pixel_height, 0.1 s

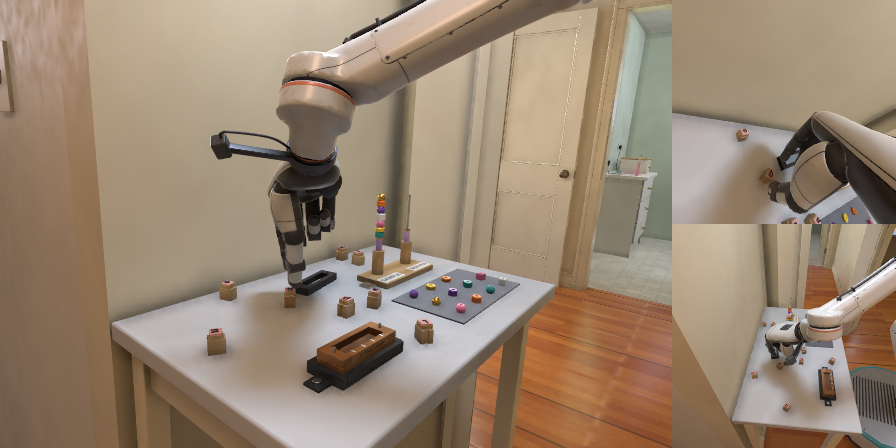R -62 211 660, 5 100 7, -24 -6 97, 23, tips 21 35 177, 21 98 178, 9 62 105, -14 57 94, -30 55 84. Camera 277, 1 21 98, 100 -3 0

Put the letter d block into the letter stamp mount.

R292269060500513504499t500500500i500500500m500501500r500500500l500501500
